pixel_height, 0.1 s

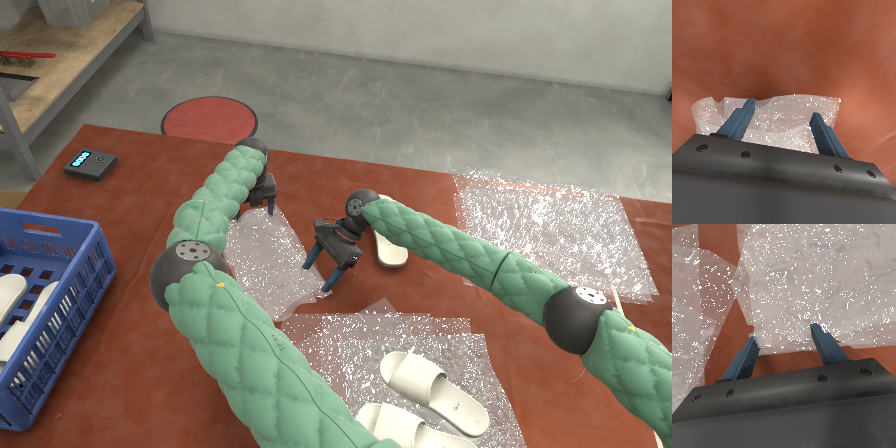R 20 987 772, -48 81 -33, -58 -1 81, 72. L -154 991 975, -1 100 4, 95 0 31, 77. Camera 1004, 5 72 69, 100 -7 0

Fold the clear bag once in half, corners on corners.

R316276013499500499499 L254213014500500499501
